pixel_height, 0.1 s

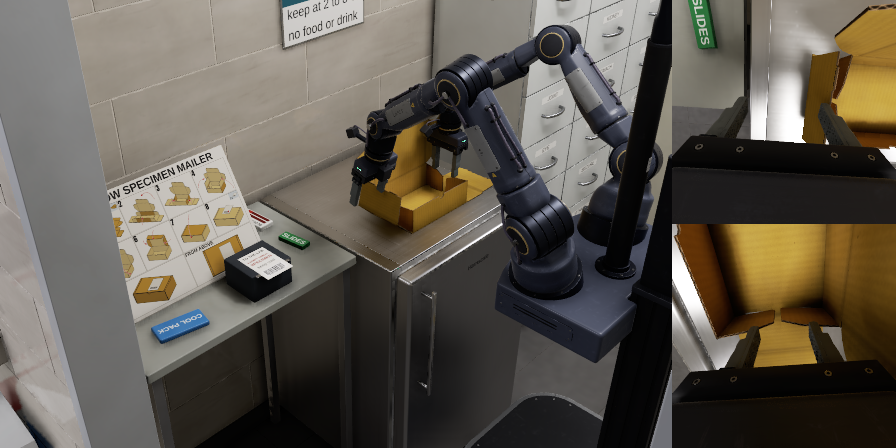R 286 1042 1944, -2 100 2, -68 -2 73, 59. L 58 988 1714, -18 96 19, 73 0 68, 87. Base. Camera 1122, -1 53 85, 100 2 0

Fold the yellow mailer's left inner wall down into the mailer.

R445171067499500498501 L381186132500500500501 B500500500
